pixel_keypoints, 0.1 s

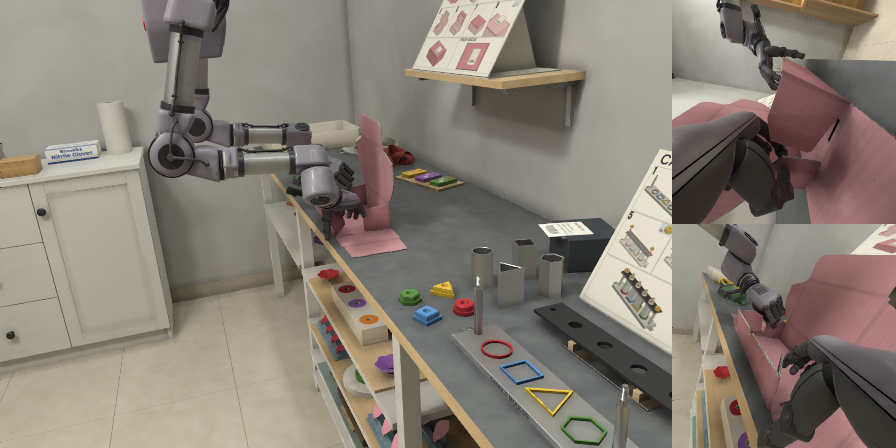R 2 0 1453, 3 76 65, 47 -59 66, 84, tips 15 -2 124, 25 97 125, 5 96 126, -15 96 122, -38 95 107. L 51 -88 1674, 78 60 15, -18 -2 98, 0, tips 15 -37 108, 21 -49 109, 5 -45 63, -12 -43 56, -28 -41 51. Base. Camera 1318, -8 -94 -33

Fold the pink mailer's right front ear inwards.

R494449504480516511501486504t500501500i500500500m500500500r500500500l500501500 L484418500515457503517456498t507486493i499514489m500500500r500500500l500500500 B500500500
